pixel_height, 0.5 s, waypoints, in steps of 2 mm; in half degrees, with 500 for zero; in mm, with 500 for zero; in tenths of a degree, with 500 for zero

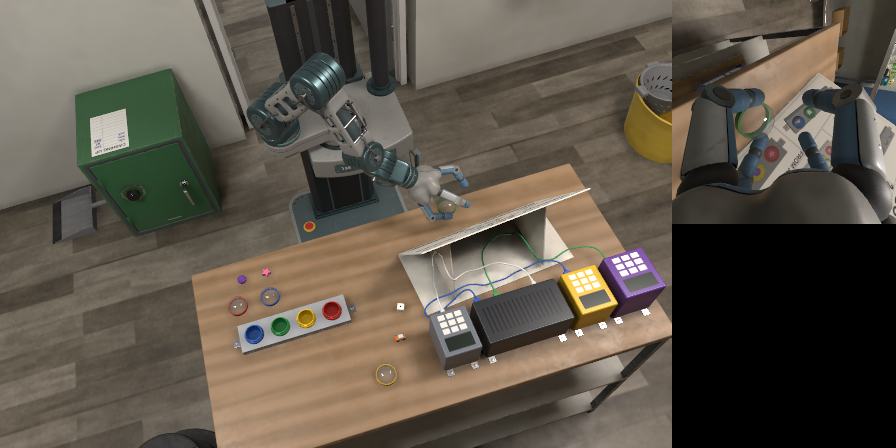R 171 1328 884, 74 67 -1, 46 -52 -72, 72, tips 0 -47 158, 45 0 157, 0 44 157, -47 0 158. Base. Camera 2186, -10 84 53, 99 12 0

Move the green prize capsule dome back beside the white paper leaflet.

R473197416499498500481t500505499i497500499m500496499r508500498 B500500500
